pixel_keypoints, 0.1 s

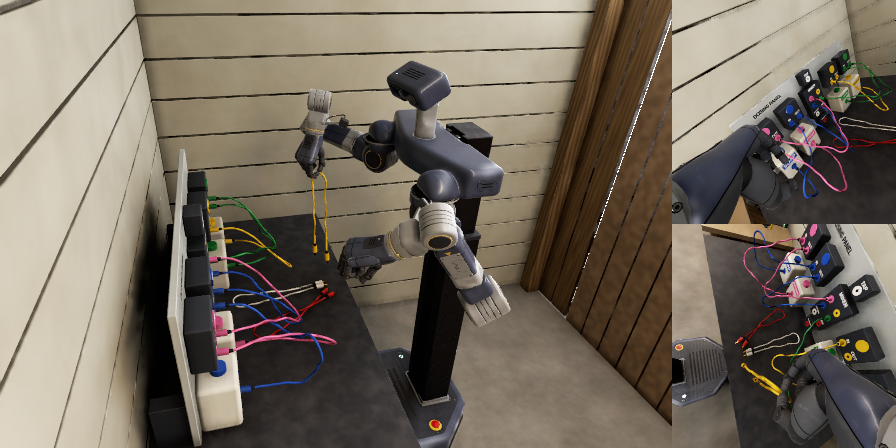R -59 -163 1551, 19 65 74, -53 70 -48, 0, tips 18 37 107, 20 53 108, 6 44 65, -10 42 57, -21 41 52. L 40 109 1014, -20 72 67, 95 31 -5, 12, tips 15 -28 124, 16 -66 125, 6 -44 75, -10 -40 66, -21 -39 59. Base. Camera 1014, 2 -86 -51

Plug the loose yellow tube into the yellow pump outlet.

R473383499483422499480428499t501505498i501495498m500500500r499500501l501499501 L531518498524579499511573498t500500500i500500500m500500500r500500499l501500499
